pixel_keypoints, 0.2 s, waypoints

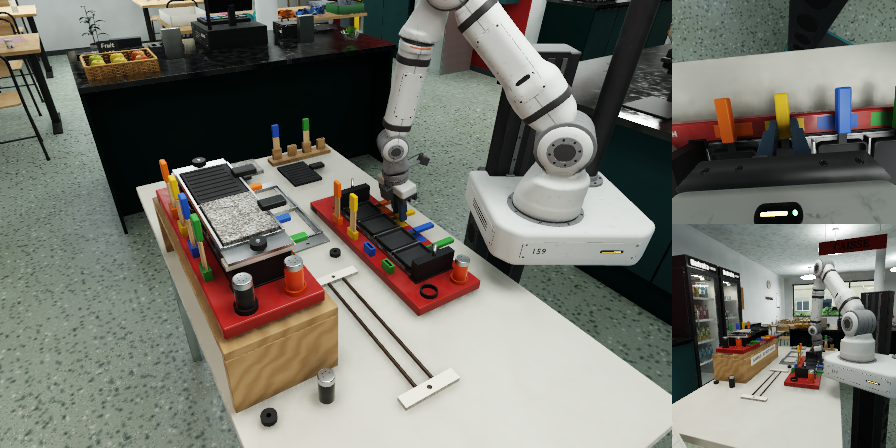R 178 -26 1235, 17 76 63, 50 48 -72, 17. Base. Camera 719, 0 -83 -56

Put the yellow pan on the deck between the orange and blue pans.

R559432500558479503568491496
